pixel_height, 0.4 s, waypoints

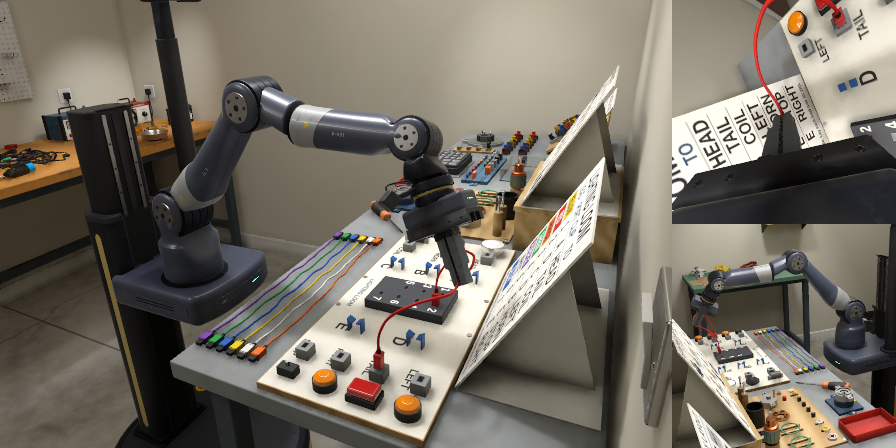R 168 360 658, 24 84 -49, -69 50 53, 2. Base. Camera 511, -2 37 93, 100 6 0

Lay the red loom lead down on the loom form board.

R430295102540523510498 B500500500
